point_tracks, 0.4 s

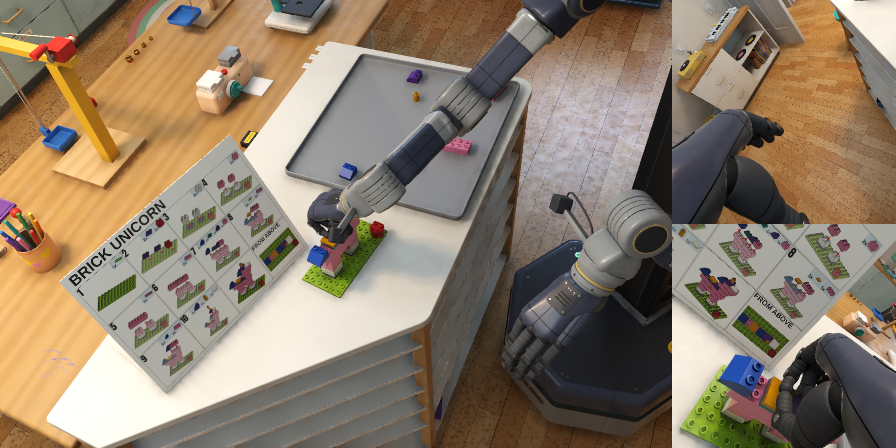R -10 28 1321, 9 60 80, -83 -39 39, 0, tips 17 40 106, 19 52 108, 6 43 74, -10 40 66, -21 39 60. L 303 170 976, 14 62 78, 86 -46 22, 96, tips 15 12 123, 21 -106 124, 4 -106 125, -13 -107 122, -28 -104 102. Base. Camera 1139, -14 -62 -78
0: (324.1, 199.3, 1.226)
1: (334.2, 238.9, 1.317)
2: (325.9, 234.9, 1.325)
3: (0.017, 0.040, 0.106)
4: (0.019, 0.052, 0.108)
5: (0.006, 0.043, 0.074)
6: (-0.010, 0.040, 0.066)
7: (-0.021, 0.039, 0.060)
10: (549.3, 294.8, 0.883)
11: (570.5, 318.5, 0.989)
12: (508.4, 357.8, 0.964)
13: (0.015, 0.012, 0.123)
14: (0.021, -0.106, 0.124)
15: (0.004, -0.106, 0.125)
16: (-0.013, -0.107, 0.122)
17: (-0.028, -0.104, 0.102)
base: (0.000, 0.000, 0.000)

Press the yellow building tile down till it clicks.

0: (325.3, 204.1, 1.236)
1: (335.7, 242.8, 1.328)
2: (327.4, 238.8, 1.335)
3: (0.018, 0.046, 0.102)
4: (0.020, 0.046, 0.104)
5: (0.006, 0.043, 0.071)
6: (-0.010, 0.040, 0.063)
7: (-0.020, 0.039, 0.057)
10: (548.7, 295.0, 0.883)
11: (570.0, 318.7, 0.989)
12: (507.9, 358.0, 0.964)
